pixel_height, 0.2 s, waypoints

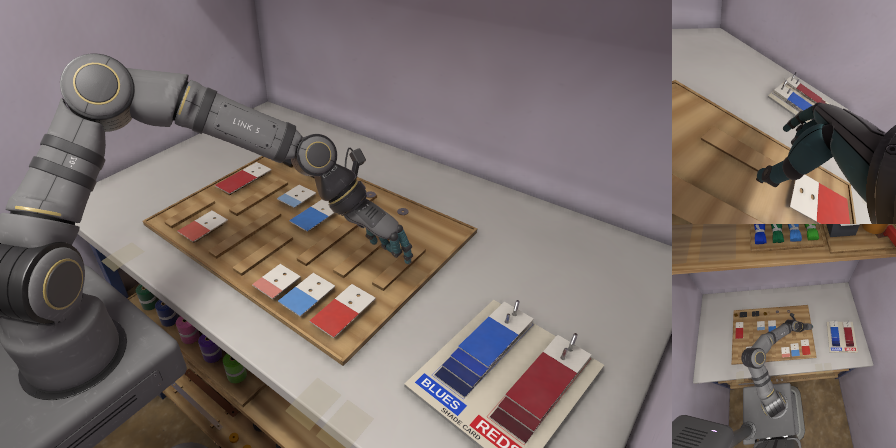R 73 571 652, 21 96 20, 71 -1 -70, 44, tips 13 1 104, 12 77 105, 5 37 62. Base. Camera 651, -2 62 79, 100 4 0

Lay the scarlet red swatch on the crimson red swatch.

R357229080501499499500t500500500i500500500m500500500 B500500500
